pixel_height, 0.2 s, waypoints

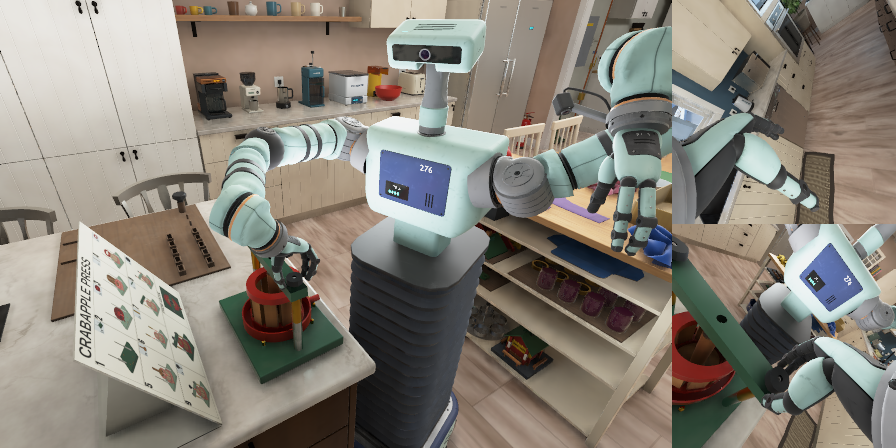R -77 430 551, 0 100 1, 75 0 67, 39, tips 13 13 104, 18 66 106, 3 65 105. L 342 221 397, 0 100 0, 26 0 97, 81, tips 13 10 103, 18 -89 104, 3 -90 105. Base. Camera 644, 0 49 87, 100 -1 0

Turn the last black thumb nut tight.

R293277214500500500503t500499500i500501500m500502500 L607223422 B500500500
